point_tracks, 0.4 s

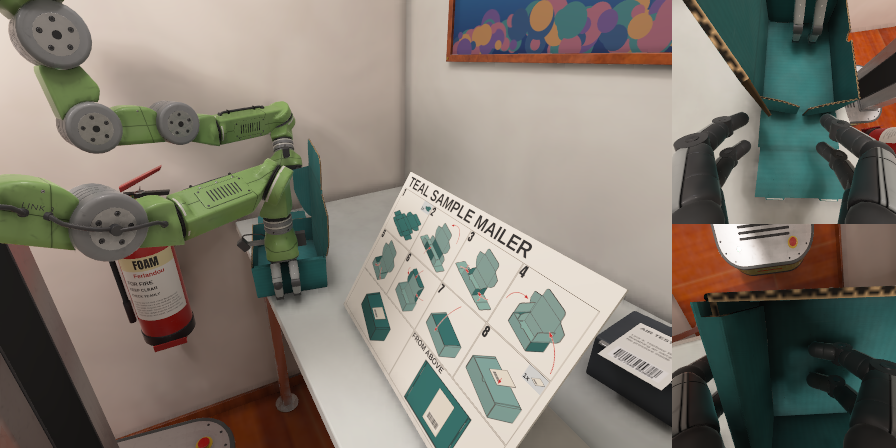R -109 142 876, 7 89 45, -18 -43 89, 49, tips 18 -33 132, 18 32 131, -18 32 131, -18 -33 132. L -125 -59 1080, 15 98 -13, -98 13 -15, 79, tips 19 48 146, 18 -47 146, -18 -48 147, -18 48 147. Base. Camera 490, -7 -91 -42
0: (279.9, 239.6, 0.822)
1: (288.0, 294.8, 0.845)
2: (286.0, 277.4, 0.906)
3: (0.018, -0.033, 0.132)
4: (0.018, 0.032, 0.131)
5: (-0.018, 0.032, 0.131)
6: (-0.018, -0.033, 0.132)
10: (284.4, 160.7, 1.095)
11: (272.4, 204.1, 1.072)
12: (307.8, 199.7, 1.087)
13: (0.019, 0.048, 0.146)
14: (0.018, -0.047, 0.146)
15: (-0.018, -0.048, 0.147)
16: (-0.018, 0.048, 0.147)
base: (0.000, 0.000, 0.000)

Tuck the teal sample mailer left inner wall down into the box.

0: (280.3, 243.2, 0.827)
1: (288.3, 298.9, 0.846)
2: (286.4, 281.1, 0.910)
3: (0.018, -0.032, 0.132)
4: (0.018, 0.036, 0.135)
5: (-0.018, 0.036, 0.135)
6: (-0.018, -0.031, 0.131)
10: (273.0, 160.5, 1.073)
11: (260.3, 203.9, 1.039)
12: (297.1, 199.1, 1.054)
14: (0.018, -0.048, 0.146)
